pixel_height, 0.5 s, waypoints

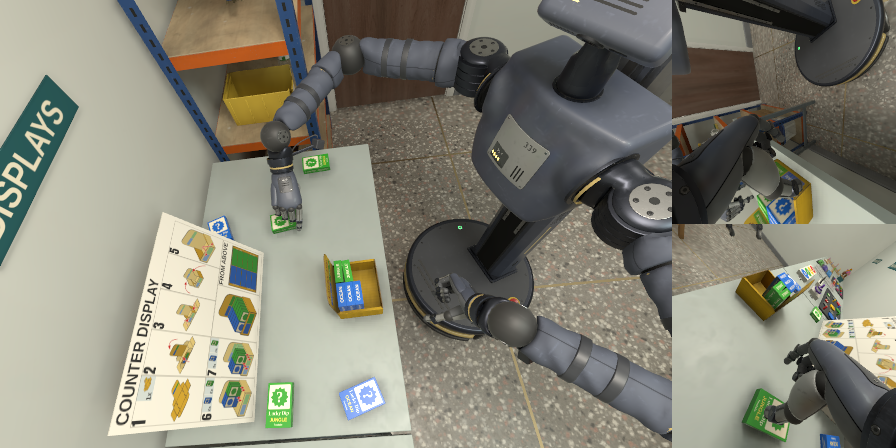R -192 747 462, -10 99 -3, 20 -1 -98, 48, tips 15 3 124, 15 90 126, 6 44 74, -10 41 66, -21 39 60. L 145 759 202, -70 71 3, -40 -36 -84, 43, tips 15 -7 124, 15 -86 126, 6 -43 74, -10 -40 66, -22 -39 59. Base. Camera 829, -9 87 49, 99 11 0

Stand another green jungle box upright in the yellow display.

R288212055504498478501t500500500i500500500m500500500l500500500 L432304070500500500499t500500500i500499500m500500500r500500499l500500500 B500500500
